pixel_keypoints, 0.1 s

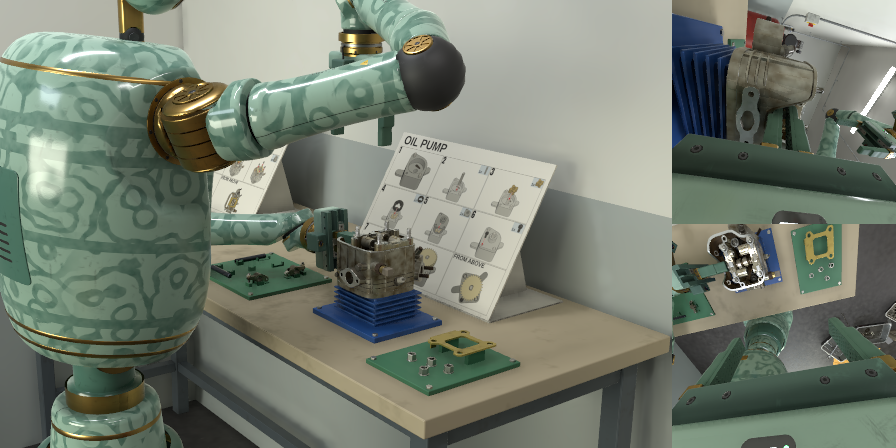R 37 -142 1499, -1 97 26, 58 21 -78, 110. L 47 40 1723, 58 13 -81, -4 -98 -19, 7. Base. Camera 606, 1 -97 -26

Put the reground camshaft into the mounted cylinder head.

R524244500 L487516499525523500526540499 B500500500
